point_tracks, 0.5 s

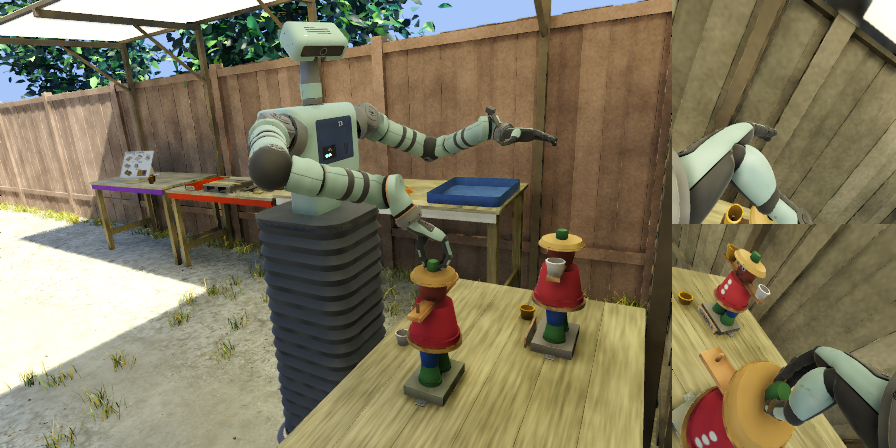R 231 94 1039, 8 95 29, 92 4 -38, 20, tips 13 22 104, 19 54 105, 3 56 105. L 544 -227 1237, -22 53 -82, -96 1 26, 81, tips 13 28 93, 18 -105 96, 3 -106 94. Base. Camera 728, -8 -96 -28
0: (431.9, 214.0, 1.004)
1: (424.1, 262.1, 1.047)
2: (441.3, 263.4, 1.031)
3: (0.013, 0.022, 0.104)
4: (0.019, 0.054, 0.105)
5: (0.003, 0.056, 0.105)
10: (522.4, 127.4, 1.335)
11: (508.9, 143.5, 1.250)
12: (547.6, 141.3, 1.224)
13: (0.013, 0.028, 0.093)
14: (0.018, -0.105, 0.096)
15: (0.003, -0.106, 0.094)
base: (0.000, 0.000, 0.000)

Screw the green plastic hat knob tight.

0: (432.3, 214.3, 1.004)
1: (431.0, 261.4, 1.049)
2: (436.0, 265.0, 1.025)
3: (0.015, 0.041, 0.098)
4: (0.017, 0.041, 0.101)
5: (0.003, 0.050, 0.103)
10: (522.8, 127.6, 1.336)
11: (509.4, 143.7, 1.251)
12: (548.0, 141.5, 1.225)
13: (0.013, 0.027, 0.093)
14: (0.018, -0.108, 0.092)
15: (0.004, -0.107, 0.094)
